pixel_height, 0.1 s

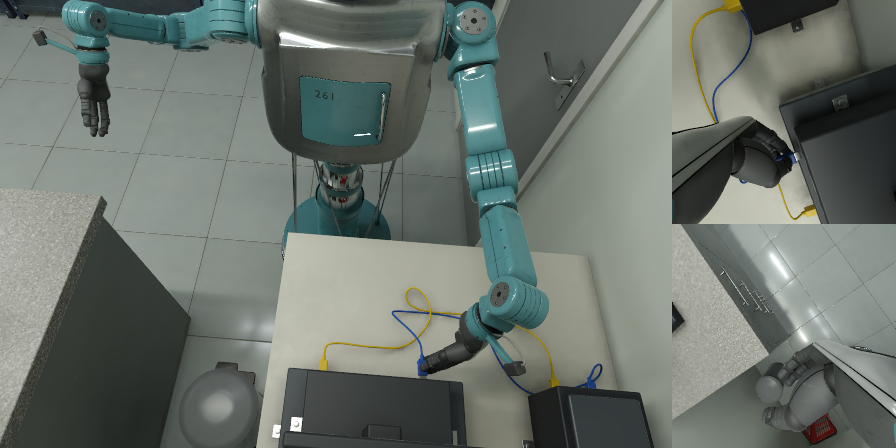R -530 756 673, 4 37 -93, -18 92 36, 45, tips 15 17 124, 21 77 125, 4 76 126. L 179 811 164, -84 44 -31, -42 -90 -15, 4, tips 18 -54 118, 22 -72 127, 4 -74 123. Base. Camera 936, 2 87 49, 100 -3 0

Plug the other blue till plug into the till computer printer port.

R091125180500500500499t500500500i500500500m500500500 L422366126500501502496t503487492i499513497m500504499 B500500500
